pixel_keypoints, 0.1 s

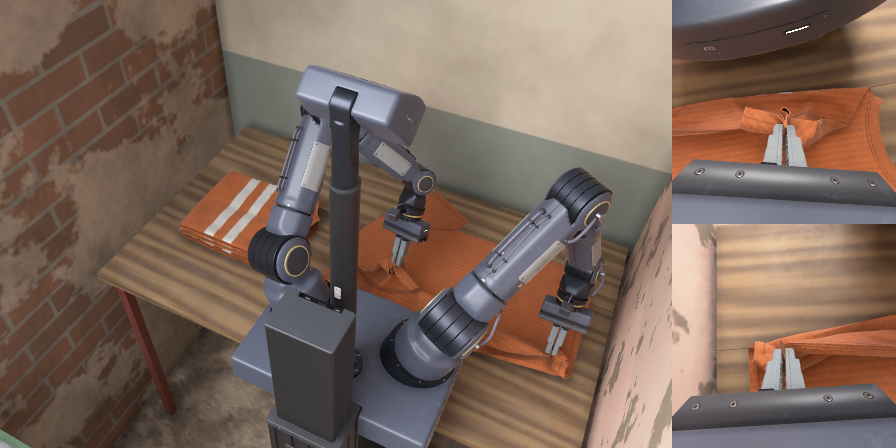R 520 299 1497, -20 91 35, -89 -32 32, 4. L 161 93 1619, -19 92 35, -75 -37 55, 4. Base. Camera 1340, 0 -70 -71

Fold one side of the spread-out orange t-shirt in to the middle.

R730615514718684508711680506 L574488520560549513565553515 B500500500
